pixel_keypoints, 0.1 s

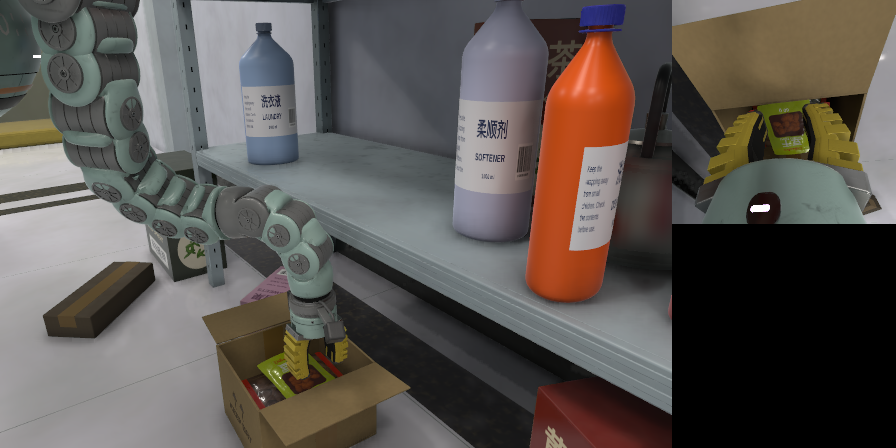R -29 214 743, 5 93 36, -85 24 -48, 41. Camera 651, -3 -94 -34

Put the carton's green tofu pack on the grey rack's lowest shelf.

R464592558483679551454698555
